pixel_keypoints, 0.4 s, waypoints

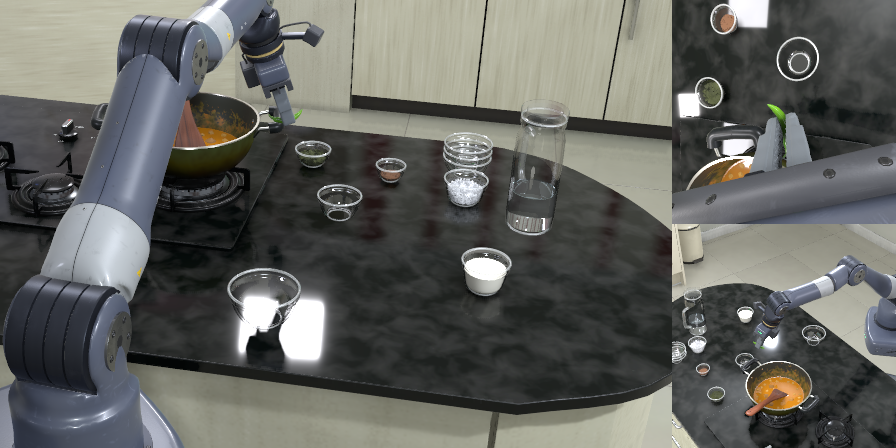R -82 -181 1704, 24 74 62, 21 59 -78, 8. Camera 861, 4 -87 -49

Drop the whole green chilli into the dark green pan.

R345257500375326507385338507
